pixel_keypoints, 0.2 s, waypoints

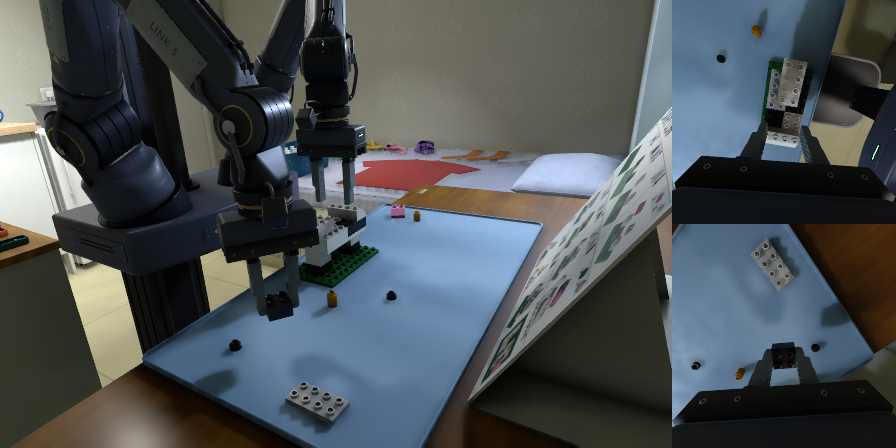R -75 97 550, 6 94 34, -93 18 -32, 30. L -3 -50 763, 6 94 34, -88 -10 46, 46. Base. Camera 346, -7 -94 -34

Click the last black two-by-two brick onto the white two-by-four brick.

R441435568459560556444565570 L501351527489449524521453527
